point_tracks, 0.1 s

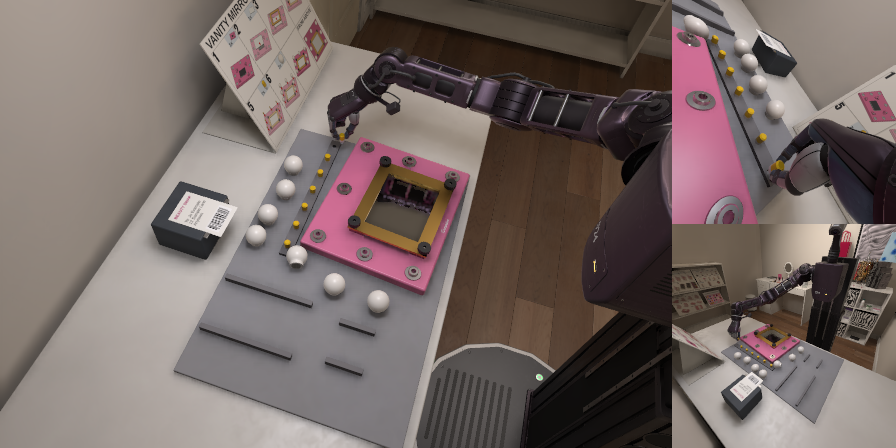R 13 -203 1221, -4 57 82, -98 12 -13, 1, tips 13 29 104, 13 49 105, 5 37 55, -8 34 49, -18 34 44. Base. Camera 943, 4 -57 -82
0: (343.5, 93.8, 1.122)
1: (345.2, 133.7, 1.222)
2: (336.1, 134.6, 1.219)
3: (0.013, 0.029, 0.104)
4: (0.013, 0.049, 0.105)
5: (0.005, 0.037, 0.055)
6: (-0.008, 0.034, 0.049)
7: (-0.018, 0.034, 0.044)
base: (0.000, 0.000, 0.000)

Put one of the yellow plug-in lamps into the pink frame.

0: (367.0, 94.2, 1.102)
1: (366.4, 134.3, 1.203)
2: (358.1, 136.2, 1.198)
3: (0.015, 0.046, 0.098)
4: (0.016, 0.032, 0.098)
5: (0.005, 0.038, 0.053)
6: (-0.009, 0.035, 0.048)
7: (-0.018, 0.035, 0.043)
